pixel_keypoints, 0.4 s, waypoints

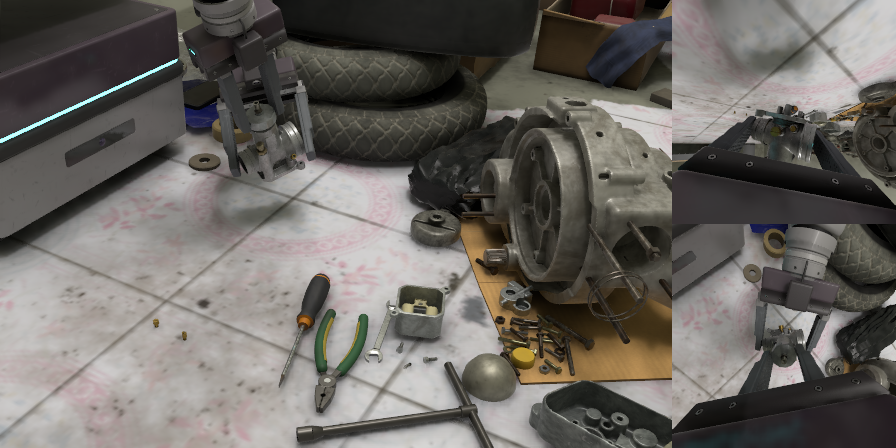R -101 -147 1009, 15 64 75, 82 -51 26, 40. L -88 -91 1056, 18 89 -41, 98 -21 -2, 94. Camera 598, 3 -85 -53

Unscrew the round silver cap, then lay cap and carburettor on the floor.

R394200481400330483434304480 L423293500472387500399411500
